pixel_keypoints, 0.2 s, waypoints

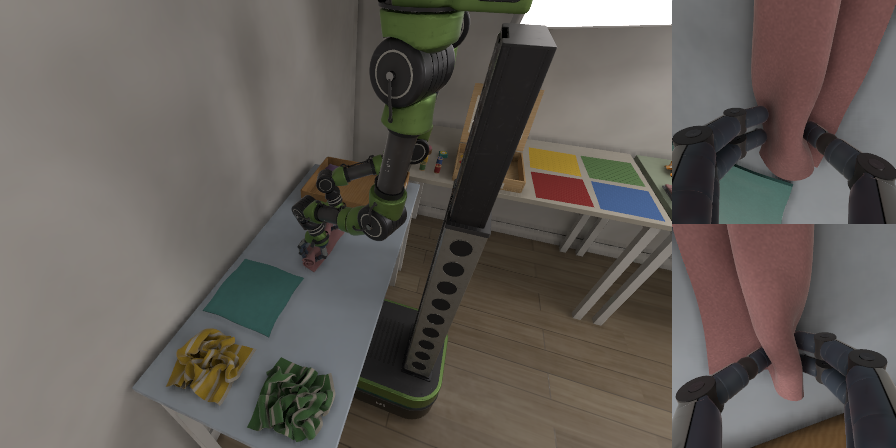R -32 11 1399, -26 66 71, -90 -44 8, 15, tips 0 -17 143, 12 15 145, -12 16 145. L -99 125 1269, -26 66 71, 90 44 -8, 29, tips 0 24 145, 12 -22 146, -12 -22 146. Base. Camera 1760, 0 -75 -66

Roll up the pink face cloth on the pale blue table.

R499474500494504500489501500t500500502i500499501m500499501 L481517500479549501469543500t500495498i500505499m500505499 B500500500
